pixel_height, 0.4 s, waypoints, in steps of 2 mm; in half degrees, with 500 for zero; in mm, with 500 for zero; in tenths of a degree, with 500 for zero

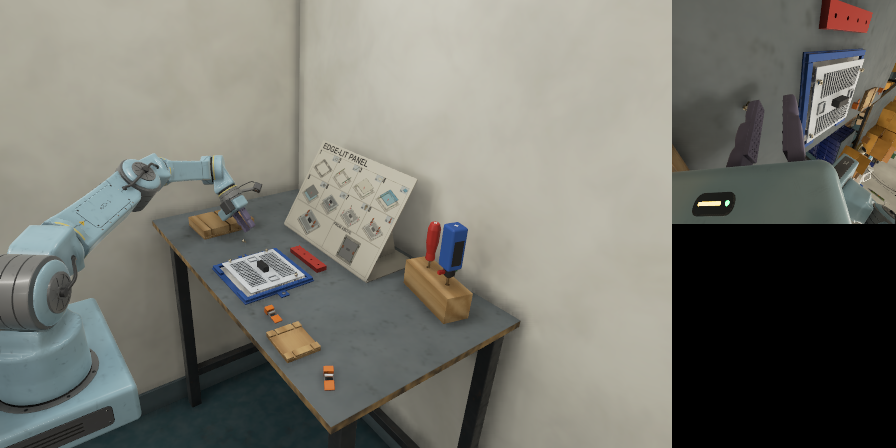R -230 620 1281, 59 75 -32, 60 -66 -45, 22. Base. Camera 1481, 2 43 90, 100 -4 0

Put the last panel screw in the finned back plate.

R245222428480459524500 B500500500
